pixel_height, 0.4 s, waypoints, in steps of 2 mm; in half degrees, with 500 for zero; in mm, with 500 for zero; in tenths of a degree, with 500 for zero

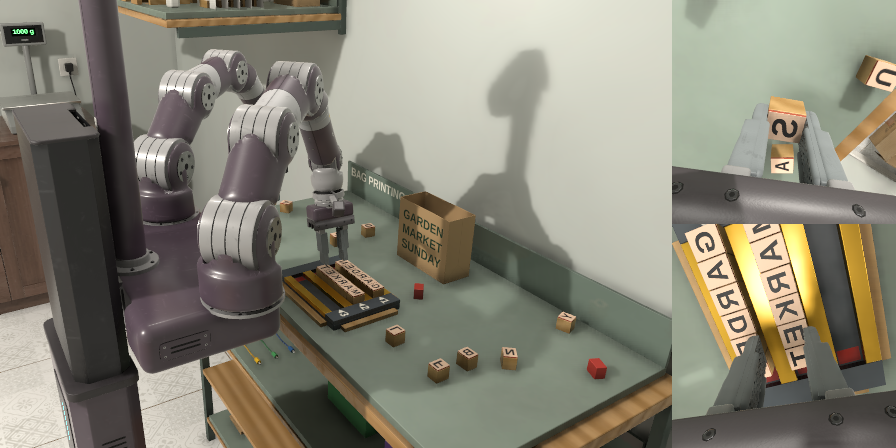R 5 627 1248, 10 99 -14, -91 3 -42, 36. L -175 628 1623, 0 100 0, -82 0 57, 29. Base. Camera 1526, 1 40 92, 100 -2 0

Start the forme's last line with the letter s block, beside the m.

R376270452509564495522 L280203458500473501471 B500500500
